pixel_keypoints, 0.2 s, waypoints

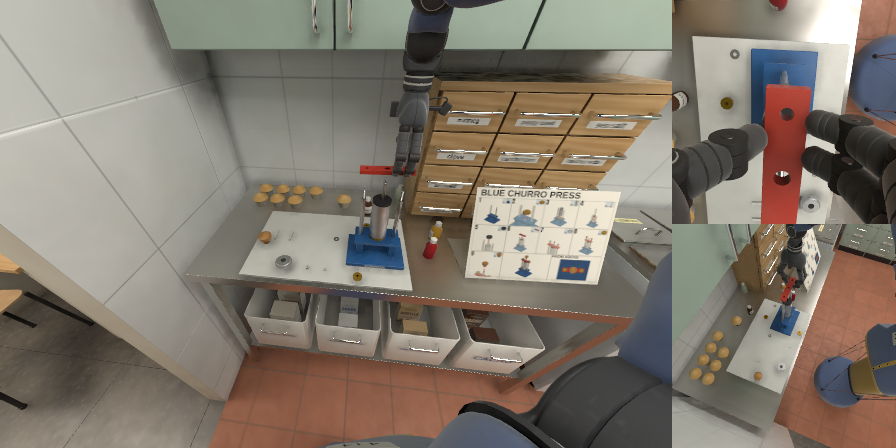R 177 -159 606, 0 77 64, -13 64 -76, 26, tips 0 -24 176, 15 25 177, -15 25 178. Base. Head -14 40. Camera 632, 0 -76 -65

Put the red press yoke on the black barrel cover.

R572348515563413504564421524t500518493i500487496m500484495 B500500500
